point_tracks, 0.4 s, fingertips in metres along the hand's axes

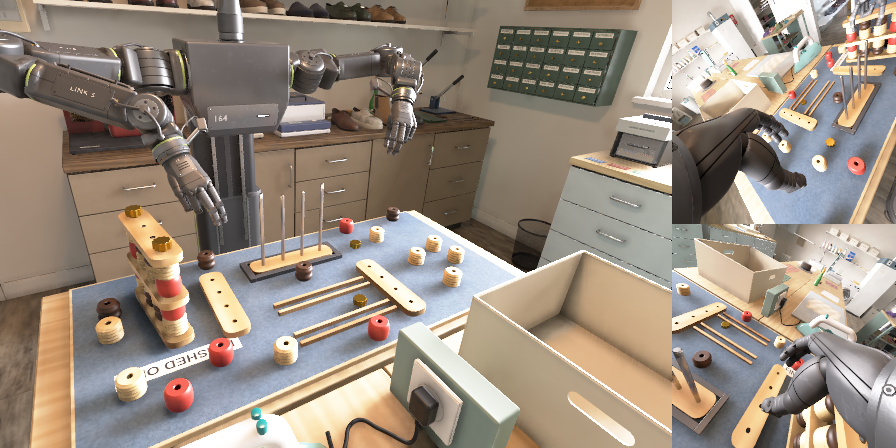R -235 -23 745, 20 79 58, 57 39 -72, 54, tips 13 7 105, 20 74 105, 5 73 105, -8 34 55, -18 33 50. L 138 -201 1012, -25 87 42, -10 -46 88, 54, tips 13 -7 105, 20 -74 105, 5 -74 105, -8 -34 56, -18 -33 50. Base. Camera 526, 5 -89 -45
0: (185.5, 154.9, 0.675)
1: (205.7, 203.9, 0.772)
2: (219.0, 218.3, 0.718)
3 thumb: (0.013, 0.007, 0.105)
4 index: (0.020, 0.074, 0.105)
5 middle: (0.005, 0.073, 0.105)
6 ring: (-0.008, 0.034, 0.055)
7 little: (-0.018, 0.033, 0.050)
10: (403.2, 99.1, 0.961)
11: (385.2, 141.7, 1.045)
12: (391.6, 149.8, 0.980)
13 thumb: (0.013, -0.007, 0.105)
14 index: (0.020, -0.074, 0.105)
15 middle: (0.005, -0.074, 0.105)
16 ring: (-0.008, -0.034, 0.056)
17 little: (-0.018, -0.033, 0.050)
base: (0.000, 0.000, 0.000)

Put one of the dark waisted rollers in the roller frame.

0: (167.9, 195.2, 0.770)
1: (195.0, 228.6, 0.876)
2: (207.5, 243.3, 0.821)
3 thumb: (0.013, 0.004, 0.105)
5 middle: (0.006, 0.074, 0.105)
6 ring: (-0.008, 0.034, 0.056)
7 little: (-0.018, 0.033, 0.049)
10: (382.3, 135.1, 0.902)
11: (363.7, 174.8, 0.992)
12: (361.0, 185.5, 0.923)
13 thumb: (0.013, -0.005, 0.105)
15 middle: (0.005, -0.075, 0.105)
16 ring: (-0.009, -0.034, 0.056)
